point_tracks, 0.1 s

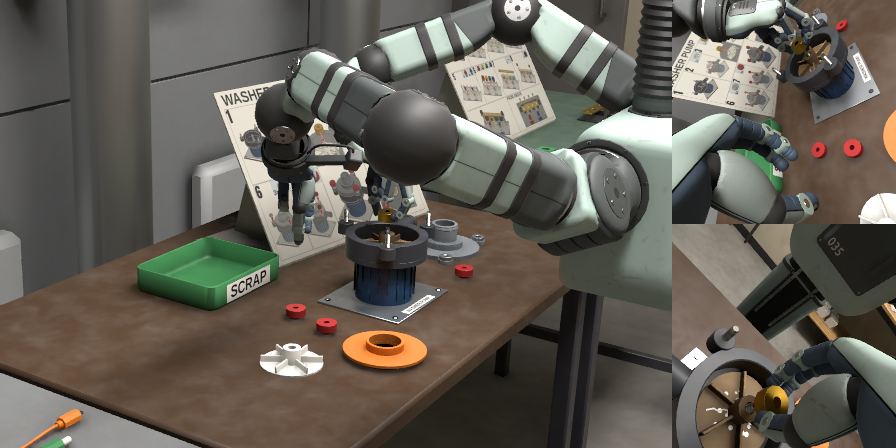R 77 -20 1664, -2 94 33, 81 21 -55, 20, tips 12 23 104, 20 54 105, 6 56 105, -9 36 47. L -46 8 1459, -3 95 31, -6 31 -95, 31, tips 13 -18 104, 20 -61 105, 5 -61 105, -8 -34 55. Base. Camera 643, 3 -95 -32
0: (389.6, 131.4, 1.624)
1: (375.7, 207.0, 1.675)
2: (397.9, 212.5, 1.653)
3: (0.012, 0.023, 0.104)
4: (0.020, 0.054, 0.105)
5: (0.006, 0.056, 0.105)
6: (-0.009, 0.036, 0.047)
10: (301.3, 139.4, 1.421)
11: (297.5, 235.3, 1.435)
12: (301.2, 223.0, 1.483)
13: (0.013, -0.018, 0.104)
14: (0.020, -0.061, 0.105)
15: (0.005, -0.061, 0.105)
16: (-0.008, -0.034, 0.055)
base: (0.000, 0.000, 0.000)

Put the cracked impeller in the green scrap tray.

0: (395.5, 114.8, 1.630)
1: (385.6, 191.6, 1.676)
2: (399.4, 194.9, 1.663)
3: (0.013, 0.035, 0.101)
4: (0.019, 0.050, 0.103)
5: (0.005, 0.050, 0.103)
10: (324.5, 133.7, 1.466)
11: (320.6, 226.7, 1.480)
12: (323.5, 215.0, 1.528)
13: (0.013, -0.017, 0.105)
16: (-0.008, -0.034, 0.056)
